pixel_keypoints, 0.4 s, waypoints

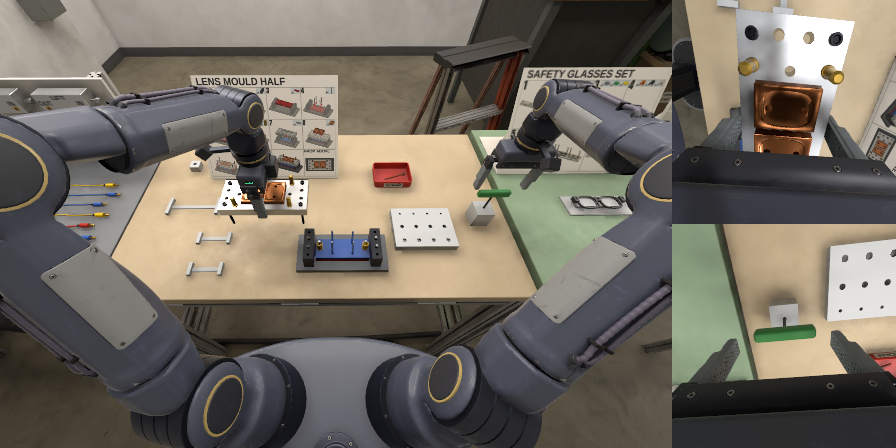R 418 -101 683, 0 57 82, -100 0 0, 110. L -168 -64 641, 0 57 82, -1 -82 57, 90. Base. Head 0 55. Camera 656, 0 -57 -82

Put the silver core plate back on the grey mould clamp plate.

R691382500691439500637439500 L489425434491459438491507451
